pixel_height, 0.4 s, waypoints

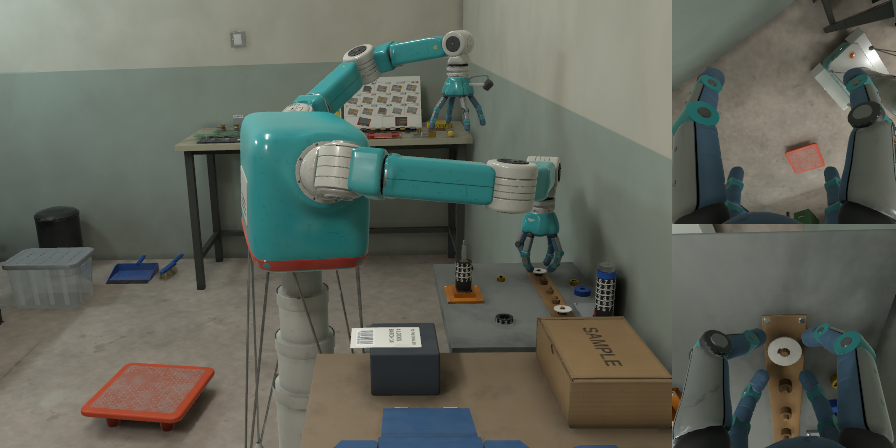R 441 553 1537, 0 100 -1, 65 -1 -76, 48, tips 0 -31 123, 31 0 123, 0 30 123, -30 0 123. L 323 288 1962, 0 100 0, 19 0 -98, 126, tips 0 73 123, 73 0 123, 0 -73 123, -73 0 123. Base. Camera 583, -1 28 96, 100 4 0

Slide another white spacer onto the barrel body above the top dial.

R538268018500500500501t500501500i499500500m500500500r500500500 B500500500
